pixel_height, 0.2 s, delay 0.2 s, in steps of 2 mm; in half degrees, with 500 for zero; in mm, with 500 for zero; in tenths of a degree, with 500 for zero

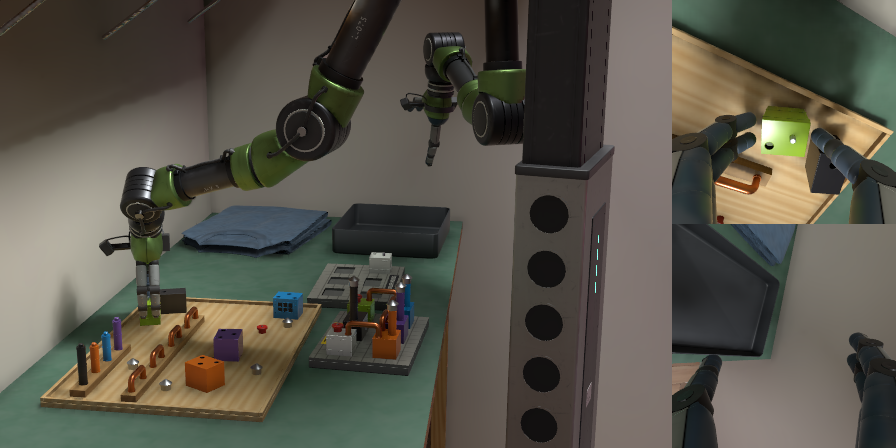R 201 387 2351, -21 67 71, -18 -74 64, 126, tips 0 -75 146, 12 74 147, -12 74 147. L -351 616 1805, -1 100 0, -17 0 99, 56, tips 0 37 145, 12 -36 146, -12 -36 146. Base. Camera 1481, 0 25 97, 100 0 0

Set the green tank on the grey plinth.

R422132547500500500500t500500500i500500500m500500500 L148303432500500500488t500493500i500507500m500507500
